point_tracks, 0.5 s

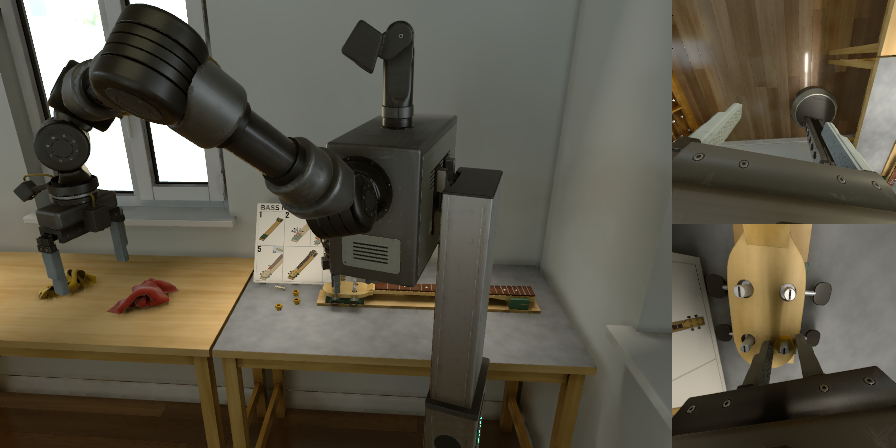R -1 214 1663, 2 92 38, 20 37 -91, 32. L -395 74 793, 2 93 38, 39 -36 85, 110. Base. Camera 1692, -2 -93 -38
0: (334.0, 254.2, 1.617)
1: (333.3, 282.1, 1.687)
2: (336.3, 289.6, 1.639)
10: (75.9, 198.9, 0.747)
11: (122.8, 252.3, 0.848)
12: (57.6, 287.3, 0.738)
base: (0.000, 0.000, 0.000)

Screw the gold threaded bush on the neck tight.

0: (334.1, 254.0, 1.618)
1: (327.5, 284.7, 1.670)
2: (342.1, 286.6, 1.656)
10: (75.9, 199.0, 0.747)
11: (122.7, 252.3, 0.848)
12: (57.5, 287.4, 0.737)
